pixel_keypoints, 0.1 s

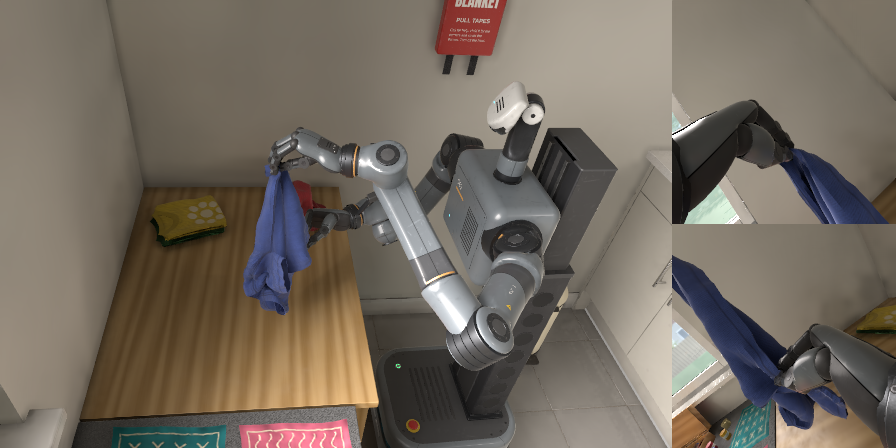R -74 43 1257, -46 70 -54, -89 -40 23, 0, tips 16 39 124, 24 50 125, 6 51 126, -13 48 121. L -111 -122 1044, -77 37 52, 60 69 40, 0, tips 15 -40 124, 24 -53 125, 6 -53 125, -13 -47 121. Base. Camera 1156, 8 -76 -65

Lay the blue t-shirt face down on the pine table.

R490463502470519509463513508t506537481i498481490m500486492r499501500 L487369500446416499439405499t507464482i498521490m500511494r500500500
